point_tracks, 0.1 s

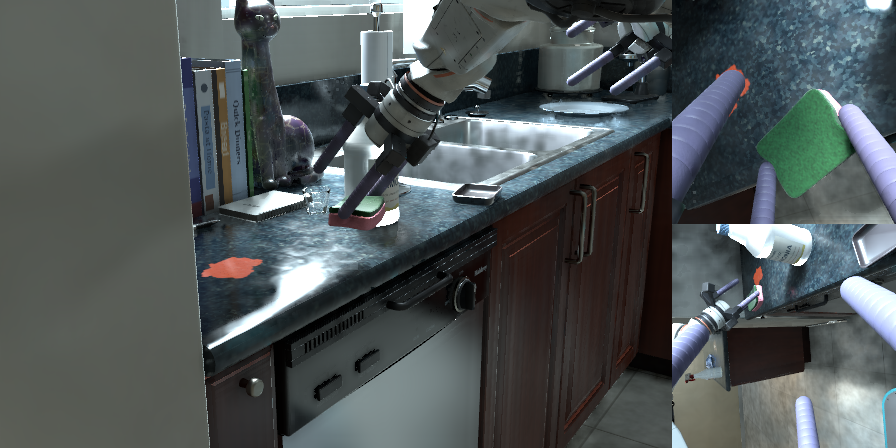R 412 -257 1224, -82 56 -11, -3 14 99, 116. L 15 -46 1032, -54 68 50, 75 11 65, 85. Camera 349, -2 -96 -28
0: (643.3, 27.1, 1.237)
1: (602.7, 51.1, 1.157)
2: (572.1, 79.8, 1.292)
10: (395.5, 124.9, 0.973)
11: (372.8, 195.1, 1.067)
12: (316.3, 184.2, 0.998)

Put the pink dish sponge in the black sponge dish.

0: (651.1, 22.6, 1.277)
1: (612.3, 46.0, 1.197)
2: (581.7, 74.0, 1.332)
10: (429.8, 120.2, 0.991)
11: (404.9, 189.7, 1.085)
12: (351.3, 178.5, 1.017)
